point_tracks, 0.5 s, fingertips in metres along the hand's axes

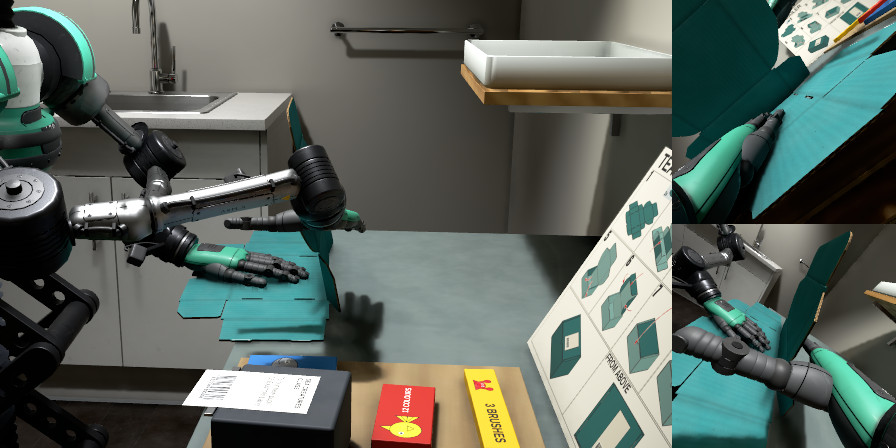R -31 66 1195, -5 87 49, 16 -48 86, 96, tips 122 1 32, 26 143 97, 4 153 102, -18 144 98, -40 123 85. L -139 141 1382, 43 89 18, -89 38 26, 30, tips 56 -104 74, 27 -144 97, 4 -154 101, -18 -145 97, -40 -123 85. Base. Camera 1245, 1 -97 -26
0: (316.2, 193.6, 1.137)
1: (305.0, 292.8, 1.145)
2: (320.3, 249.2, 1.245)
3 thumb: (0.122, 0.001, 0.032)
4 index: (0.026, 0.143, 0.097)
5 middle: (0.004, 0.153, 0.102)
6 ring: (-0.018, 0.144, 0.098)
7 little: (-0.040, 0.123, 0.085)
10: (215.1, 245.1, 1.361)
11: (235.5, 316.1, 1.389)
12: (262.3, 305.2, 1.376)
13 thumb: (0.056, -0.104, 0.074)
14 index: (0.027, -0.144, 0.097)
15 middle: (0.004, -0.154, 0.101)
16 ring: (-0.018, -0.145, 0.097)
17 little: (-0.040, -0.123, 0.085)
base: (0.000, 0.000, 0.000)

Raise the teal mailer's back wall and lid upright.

0: (324.3, 225.3, 1.124)
1: (297.8, 314.3, 1.166)
2: (329.3, 259.6, 1.247)
5 middle: (0.005, 0.154, 0.102)
6 ring: (-0.017, 0.145, 0.098)
10: (216.8, 250.8, 1.364)
11: (237.7, 320.5, 1.392)
12: (256.8, 313.9, 1.383)
13 thumb: (0.056, -0.103, 0.075)
14 index: (0.027, -0.137, 0.104)
15 middle: (0.006, -0.145, 0.110)
16 ring: (-0.017, -0.141, 0.102)
base: (0.000, 0.000, 0.001)
